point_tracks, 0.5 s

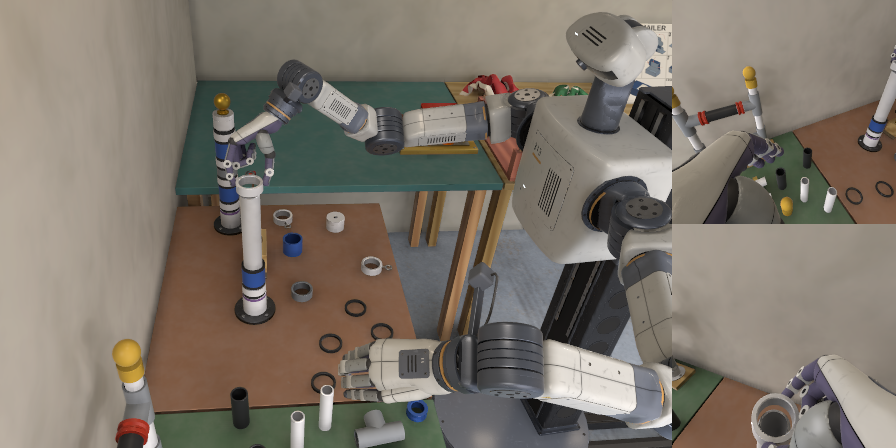R -174 -89 1176, 0 99 16, -99 2 -12, 31, tips 15 15 124, 14 78 125, 6 45 64, -10 42 57, -22 41 52. L 75 196 817, -5 35 94, 100 5 3, 96, tips 15 12 123, 21 -106 124, 4 -106 125, -13 -107 122, -28 -104 102. Camera 1015, 5 -79 -61
0: (246.9, 118.2, 1.157)
1: (261.3, 178.6, 1.179)
2: (235.5, 178.9, 1.173)
3: (0.015, 0.015, 0.124)
4: (0.014, 0.078, 0.125)
5: (0.006, 0.045, 0.064)
6: (-0.010, 0.042, 0.057)
7: (-0.022, 0.041, 0.052)
10: (402.3, 351.3, 0.705)
11: (430.1, 365.4, 0.819)
12: (347.5, 361.7, 0.815)
13: (0.015, 0.012, 0.123)
14: (0.021, -0.106, 0.124)
15: (0.004, -0.106, 0.125)
16: (-0.013, -0.107, 0.122)
17: (-0.028, -0.104, 0.102)

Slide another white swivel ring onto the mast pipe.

0: (247.7, 128.3, 1.172)
1: (257.8, 187.9, 1.192)
2: (239.7, 188.0, 1.188)
3: (0.015, 0.023, 0.123)
4: (0.015, 0.071, 0.125)
6: (-0.010, 0.043, 0.057)
7: (-0.021, 0.041, 0.053)
10: (402.2, 351.3, 0.705)
11: (430.0, 365.4, 0.819)
12: (347.5, 361.7, 0.815)
